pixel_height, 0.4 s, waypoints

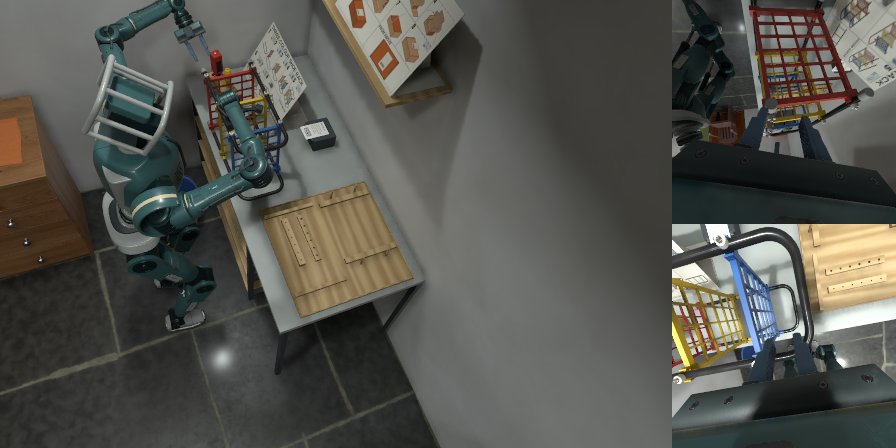R -126 1470 1191, 24 96 11, 41 0 -91, 26. L -334 1485 1590, 50 67 -55, 87 -34 36, 44. Base. Camera 1854, 12 86 50, 99 -14 0

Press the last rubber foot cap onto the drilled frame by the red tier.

R242143398500500500520 L193048410510492510500 B500500500
